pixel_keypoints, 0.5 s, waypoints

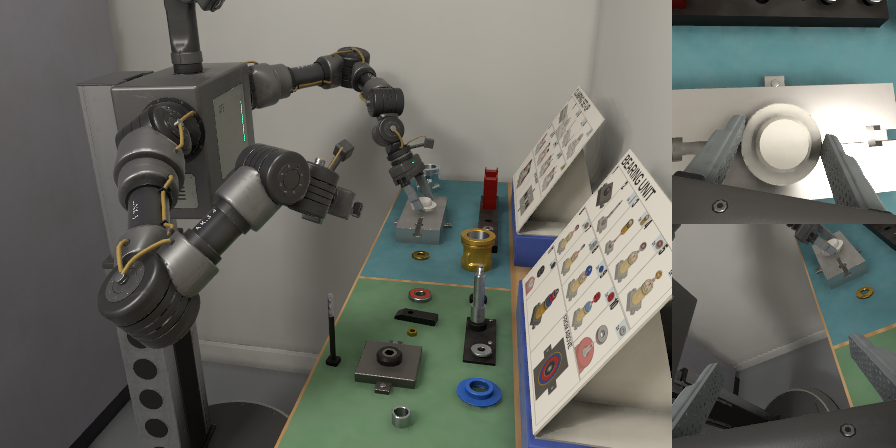R -17 -42 1077, 10 4 99, 94 31 -11, 110. L 234 -60 1564, 47 88 9, -49 35 -80, 67. Base. Camera 608, -4 -93 -37

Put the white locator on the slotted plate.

R481455500 L566410502581477505591463500
